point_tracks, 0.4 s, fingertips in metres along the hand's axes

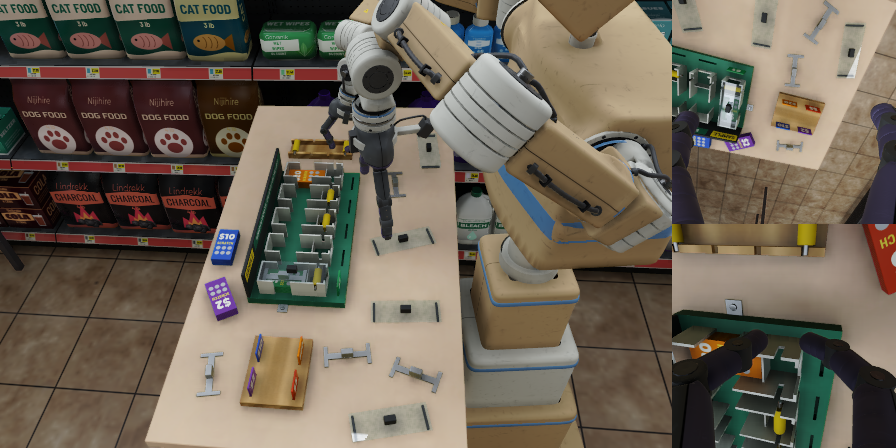R 11 -204 1513, -15 66 73, 98 20 2, 23, tips 0 -20 146, 0 20 146. L 62 -43 919, 6 69 72, 19 70 -68, 126, tips 0 75 146, 0 -74 147. Base. Camera 1051, -6 -69 -72
0: (347.0, 107.6, 1.425)
1: (331.2, 143.2, 1.512)
2: (347.5, 146.5, 1.513)
3 thumb: (0.000, -0.020, 0.146)
4 index: (0.000, 0.020, 0.146)
10: (373.3, 135.6, 0.832)
11: (385.5, 228.8, 0.869)
12: (363.7, 166.5, 0.969)
13 thumb: (0.000, 0.075, 0.146)
14 index: (0.000, -0.074, 0.147)
base: (0.000, 0.000, 0.000)

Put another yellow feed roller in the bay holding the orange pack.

0: (347.6, 91.7, 1.498)
1: (337.7, 128.0, 1.587)
2: (353.4, 129.7, 1.584)
3 thumb: (0.000, -0.021, 0.146)
4 index: (0.000, 0.019, 0.146)
10: (373.3, 135.9, 0.832)
11: (385.6, 229.0, 0.869)
12: (363.7, 166.7, 0.969)
